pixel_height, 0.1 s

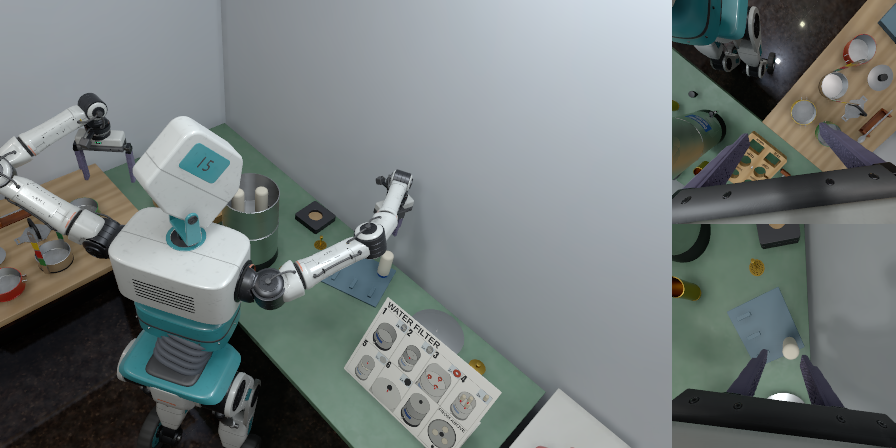R 333 1364 1281, -1 100 0, 87 1 50, 60. L -578 1180 1268, 0 100 0, -100 0 -5, 128. Base. Camera 1586, 8 72 69, 99 -11 0

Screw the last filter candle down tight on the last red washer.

R390239202500497499500 L109175406
